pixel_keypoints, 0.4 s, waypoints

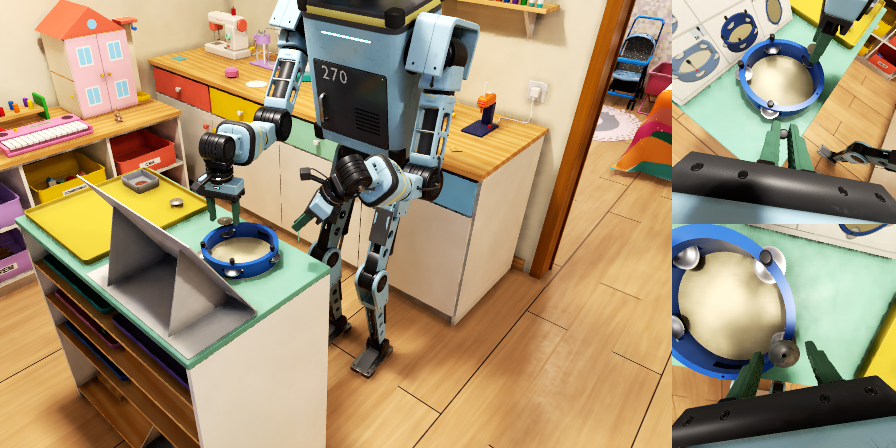R -303 -16 1419, -3 84 53, -96 -18 23, 58. L -94 0 1312, -65 55 53, 24 -51 82, 11. Base. Camera 1608, 3 -84 -54

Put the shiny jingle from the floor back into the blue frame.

R394425535403494503377486503 L492458500463496497461501504 B500500500
